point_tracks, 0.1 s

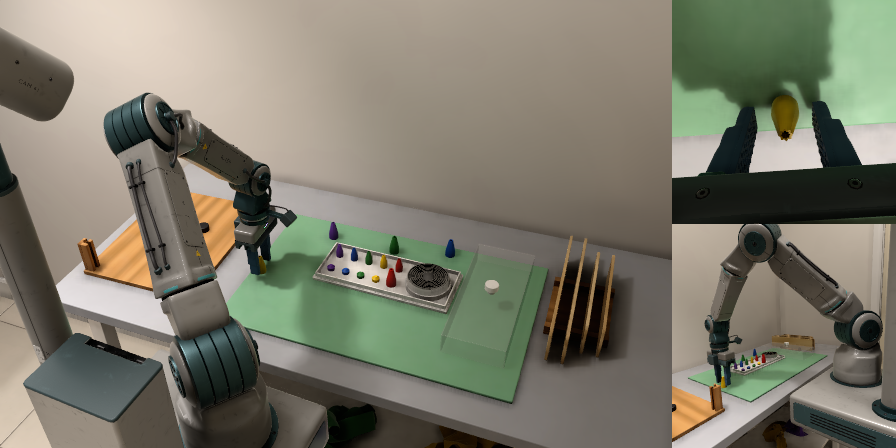R -168 85 1577, 4 81 58, -37 55 -74, 43. Base. Camera 1026, -4 -81 -59
0: (253.9, 217.1, 1.507)
1: (265.8, 252.8, 1.601)
2: (253.2, 269.4, 1.554)
base: (0.000, 0.000, 0.000)

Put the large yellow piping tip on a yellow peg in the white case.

0: (254.4, 221.2, 1.513)
1: (266.2, 256.5, 1.606)
2: (253.6, 273.2, 1.560)
